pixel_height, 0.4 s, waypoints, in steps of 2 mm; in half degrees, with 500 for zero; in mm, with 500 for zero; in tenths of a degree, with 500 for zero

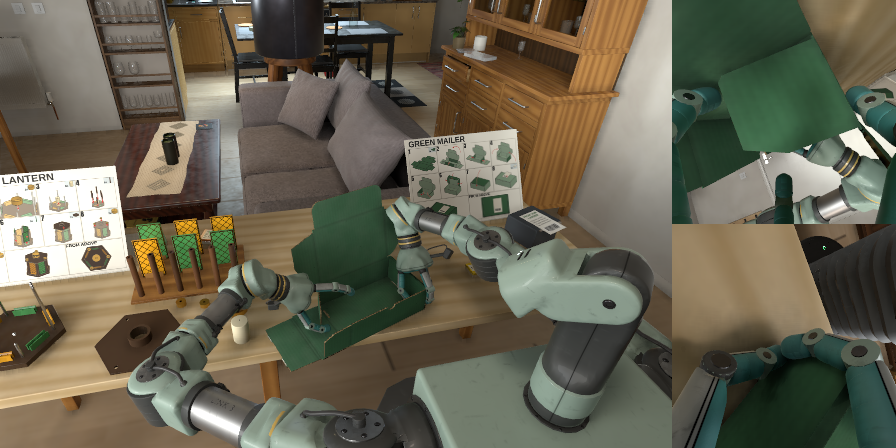R 236 789 810, 23 85 -48, -67 -22 -71, 7, tips 0 -5 143, 14 -2 138, -9 12 142. L -2 746 764, 75 57 32, -41 3 91, 111, tips 0 63 147, 55 -33 146, -55 -32 147. Base. Camera 1605, 1 56 83, 100 -1 0

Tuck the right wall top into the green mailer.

R423301411521499508497t500499500i500501501m500500500 L332304424502502500516t500492501i531497491m500500500
